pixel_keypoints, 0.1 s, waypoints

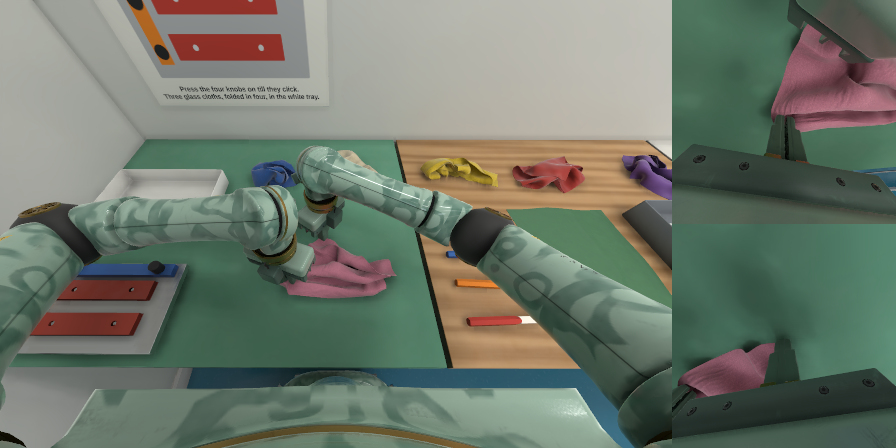R -33 27 565, -2 60 80, 59 -64 49, 0. L -96 110 467, 0 58 82, 94 28 -20, 2. Base. Head 0 55. Camera 1291, 0 -57 -82

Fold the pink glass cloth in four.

R484465488483519487489508494 L441535502459580500448573503 B500500500 E499500
